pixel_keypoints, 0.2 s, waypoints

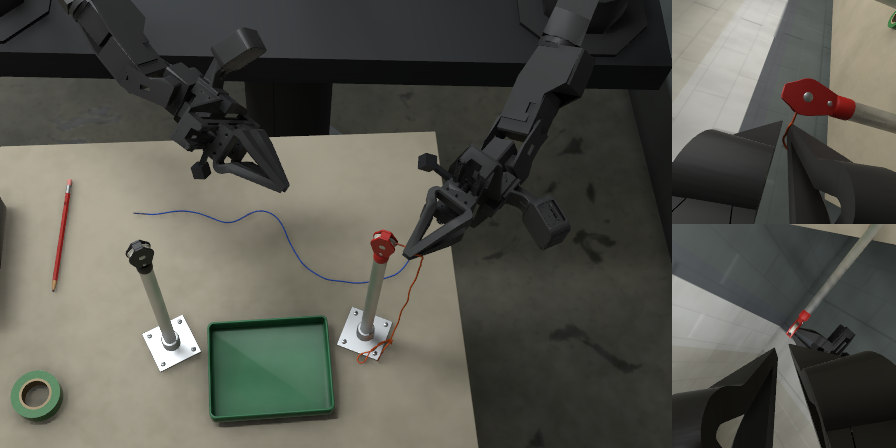R -63 -48 998, 77 61 -19, 31 -9 95, 12. L 85 28 974, -64 68 -36, -6 42 90, 6. Camera 1178, 4 -45 -89

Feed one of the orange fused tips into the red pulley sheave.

R361337500 L641426501574545501578530501
